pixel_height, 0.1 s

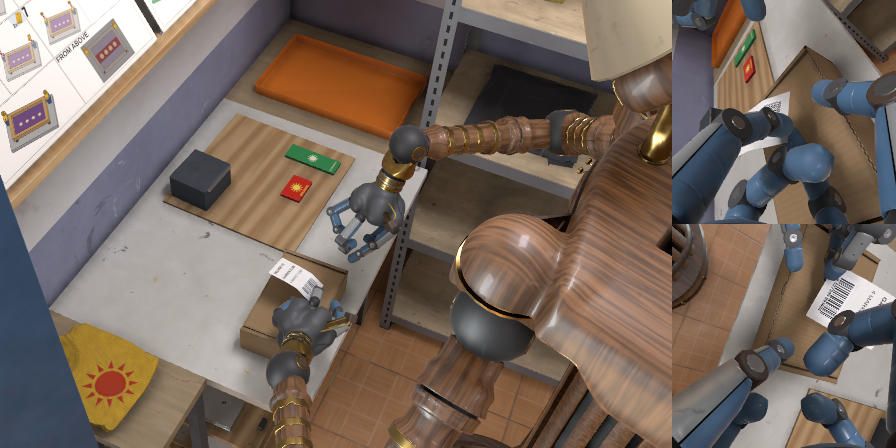R 136 1360 1076, -34 87 -37, -74 0 67, 15, tips 0 0 179, 34 0 132, 0 34 133, -34 0 133. L 52 1404 988, 17 42 89, 94 20 -27, 1, tips 0 47 179, 2 1 174, 0 26 114, -13 -6 180. Base. Camera 1555, 5 76 65, 100 -7 0

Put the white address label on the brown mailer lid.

R352255195500500500501t500500499i500500500m500500500r500500500 L313297151500499499501i498500499m500500500r501500499 B500500500
